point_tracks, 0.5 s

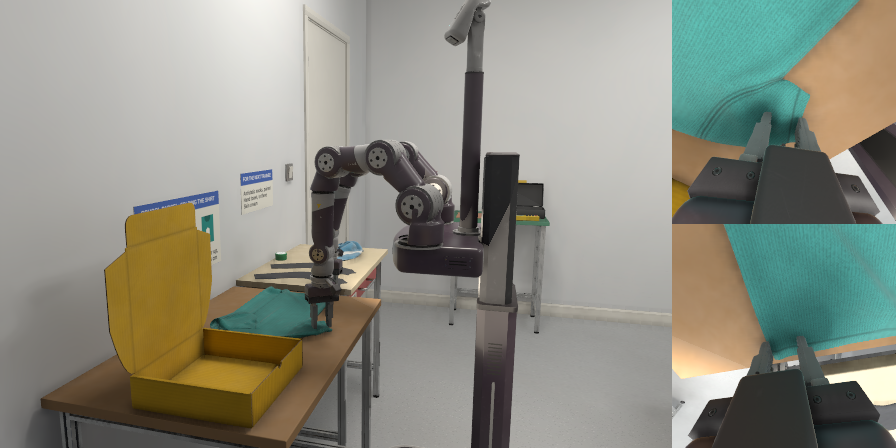R -28 251 1889, 0 99 16, -96 -5 29, 37. L -44 304 1572, -1 98 17, 95 -5 32, 36. Base. Camera 580, 0 -99 -16
0: (327.6, 259.3, 1.870)
1: (334.9, 291.7, 1.881)
2: (320.3, 290.3, 1.897)
10: (320.8, 284.3, 1.551)
11: (329.2, 321.0, 1.581)
12: (311.8, 323.0, 1.563)
base: (0.000, 0.000, 0.000)

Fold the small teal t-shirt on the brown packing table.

0: (327.7, 260.2, 1.871)
1: (335.0, 292.5, 1.882)
2: (320.4, 291.2, 1.898)
10: (320.8, 285.2, 1.552)
11: (329.7, 321.7, 1.583)
12: (311.3, 323.9, 1.564)
